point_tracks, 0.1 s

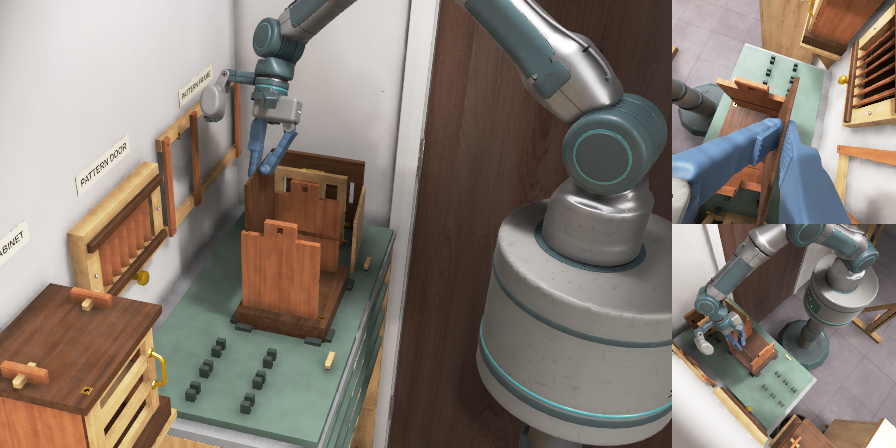R -147 -95 1411, -16 99 3, -97 -17 18, 4. Base. Camera 967, 5 -85 -52
0: (266.9, 108.8, 1.407)
1: (262.6, 173.4, 1.408)
2: (250.5, 171.4, 1.413)
base: (0.000, 0.000, 0.000)

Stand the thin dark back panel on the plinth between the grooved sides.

0: (267.3, 124.3, 1.423)
1: (262.1, 188.0, 1.425)
2: (252.0, 186.3, 1.429)
